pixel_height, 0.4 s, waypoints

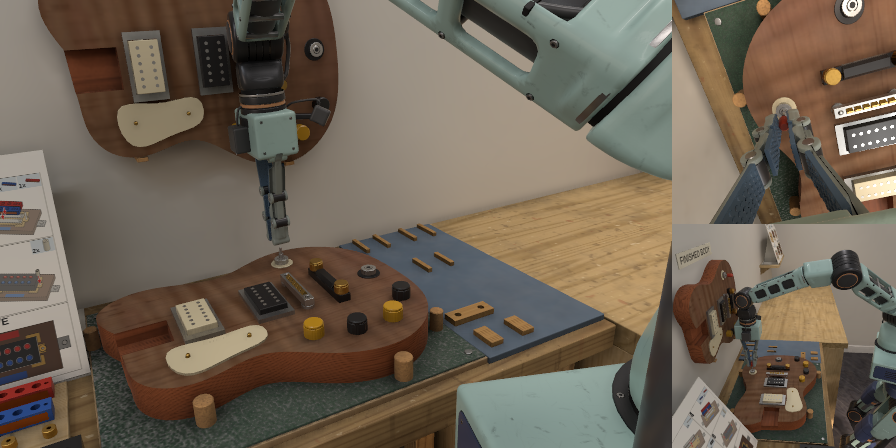R -105 298 766, 1 100 1, 45 0 -90, 11. Base. Camera 412, -2 36 93, 100 5 0

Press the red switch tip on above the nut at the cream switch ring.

R278232107500500500496 B500500500
